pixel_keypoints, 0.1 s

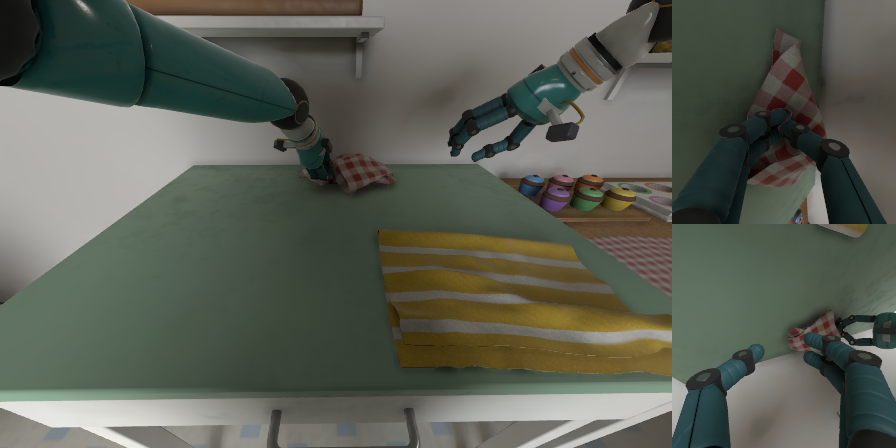R 246 -138 414, -42 37 83, -91 -17 -38, 43, tips 0 -31 146, 12 30 147, -12 30 146. L -24 -140 574, 23 20 95, 18 -97 16, 0, tips 0 5 147, 12 -5 147, -12 -6 148. Base. Head 0 36. Camera 1061, 0 -81 -58

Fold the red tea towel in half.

R708305500641394497620381502i500500500m500500500 L473375482489408486488418486t500474484i500520489m500520489 B500500500
